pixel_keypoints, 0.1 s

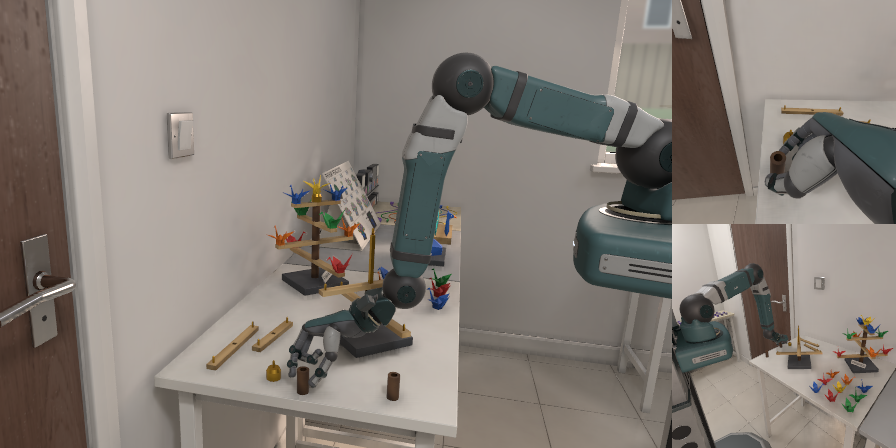R -57 268 914, -40 88 -26, -78 -17 60, 18, tips 15 23 124, 16 70 125, 6 43 74. Base. Camera 506, 3 -97 -23

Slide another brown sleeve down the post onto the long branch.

R494630500473727502460718498t500505500i499495500m500500500 B500500500
